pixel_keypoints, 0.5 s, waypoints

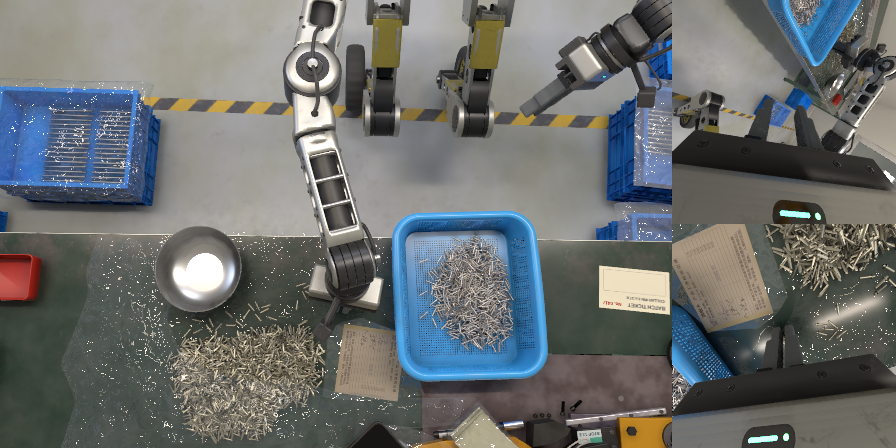R 10 143 982, -5 41 91, -98 -21 4, 5. L 314 -184 888, -62 48 62, -62 20 -76, 31. Camera 1022, 0 -20 -98

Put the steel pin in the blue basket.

R510588484514622486497617486 L764250500
